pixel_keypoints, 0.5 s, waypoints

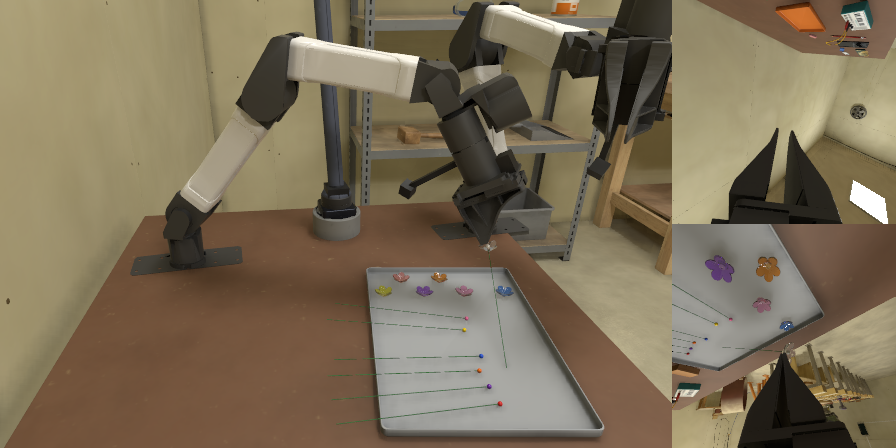R 231 21 752, 47 86 17, 44 -40 80, 1. L 326 -103 550, -53 42 -74, 85 20 -49, 15. Camera 449, 0 -90 -43

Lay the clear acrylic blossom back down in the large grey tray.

R615440570639543550640539546 L787328500796369500762364500
